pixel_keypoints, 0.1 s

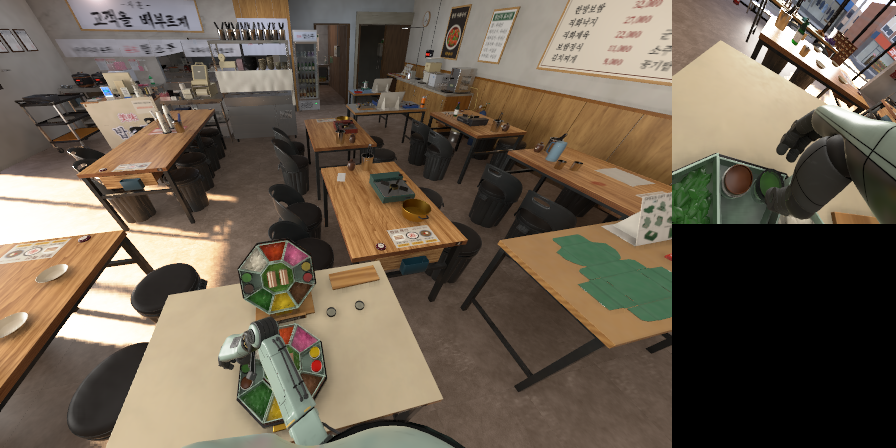R -336 495 794, 0 77 64, -100 -6 7, 49, tips 19 22 148, 31 90 150, 9 91 150, -13 48 79. Base. Head 38 40. Camera 1764, 0 -77 -64

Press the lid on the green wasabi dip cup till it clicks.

R390685503408707503393704502t500500500i500500500m500500500r500500500 B500500500
